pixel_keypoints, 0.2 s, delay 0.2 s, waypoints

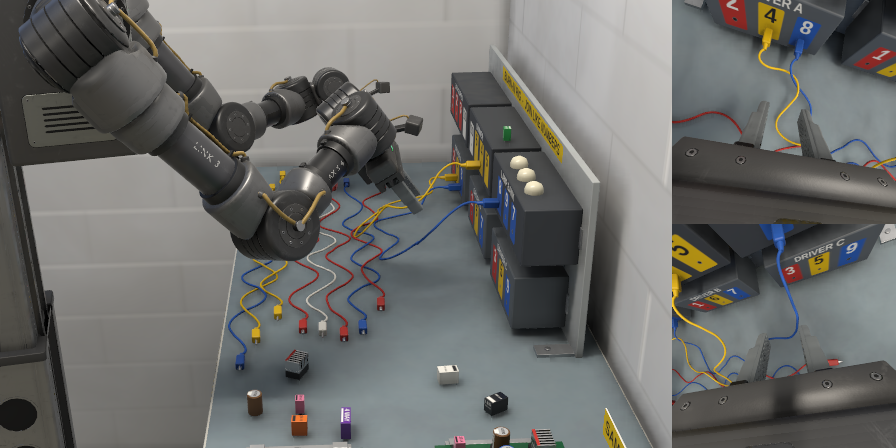R 133 -44 1632, 57 66 49, 4 57 -82, 37. L 119 -139 2040, 62 72 30, 4 35 -94, 37. Base. Camera 813, -2 -91 -41

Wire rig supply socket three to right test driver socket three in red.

R544392502580452502583478502 L525344502560412502557401502 B503500500
